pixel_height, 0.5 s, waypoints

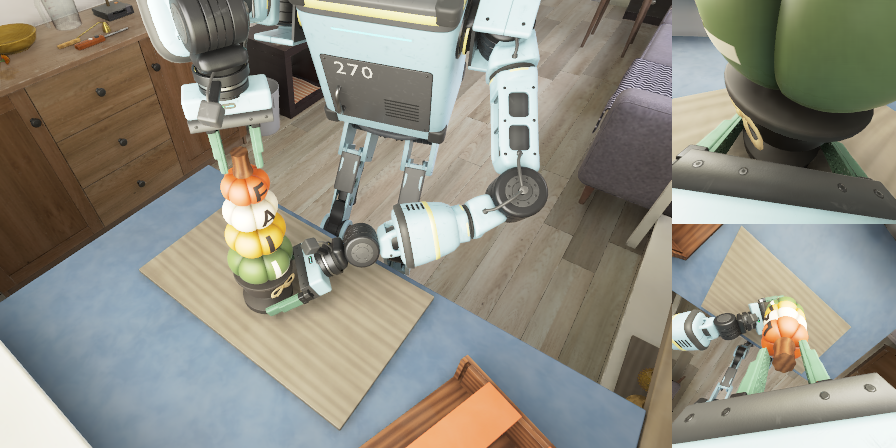R -145 402 512, 1 100 0, -97 1 -25, 41. L -139 731 514, -89 42 -19, -21 1 98, 100. Base. Camera 759, -1 73 69, 100 1 0

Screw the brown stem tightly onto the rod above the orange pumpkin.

R240160357500504500460 L269287028500500500490
